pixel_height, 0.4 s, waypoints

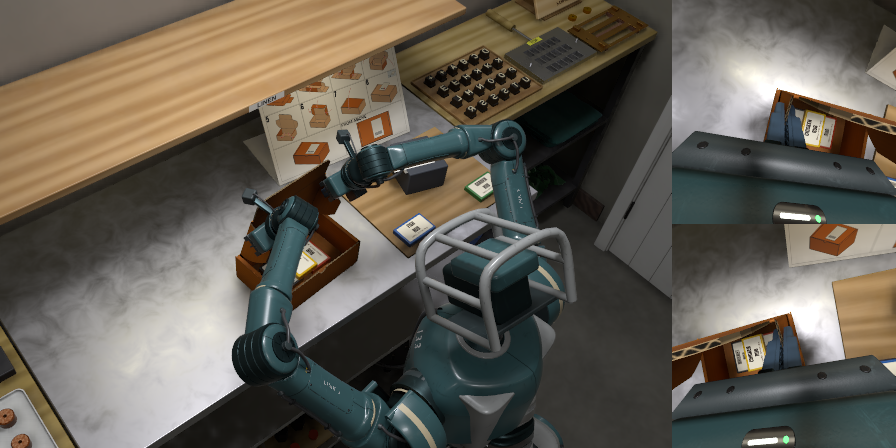R 65 1199 1138, -39 83 40, 75 2 67, 2. L -84 1201 989, -40 83 39, 67 -2 74, 2. Base. Camera 1377, 5 75 65, 100 -7 0

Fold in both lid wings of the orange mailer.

R335203156522499523498 L266252156523501521498 B500500500
